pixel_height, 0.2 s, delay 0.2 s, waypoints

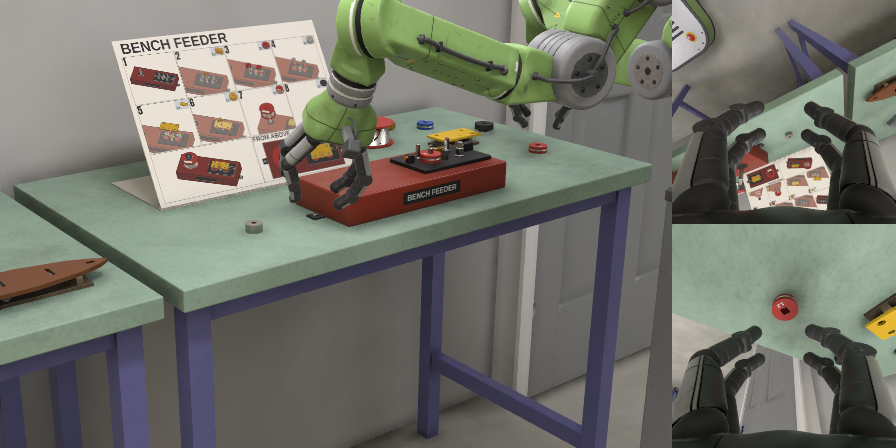R 414 500 2077, 12 92 37, -95 1 30, 48, tips 18 -32 146, 18 32 147, -18 31 146, -18 -32 146. L -25 425 1353, -27 91 30, -95 -22 -20, 44, tips 18 30 147, 18 -30 147, -18 -30 147, -18 30 146. Base. Camera 569, 0 33 94, 100 0 0

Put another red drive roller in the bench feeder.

R541122057499527501501t500499500i500501500m500501500r500499500 L316188144501499499501t500500500i500500500m500500500r500500500 B500500500
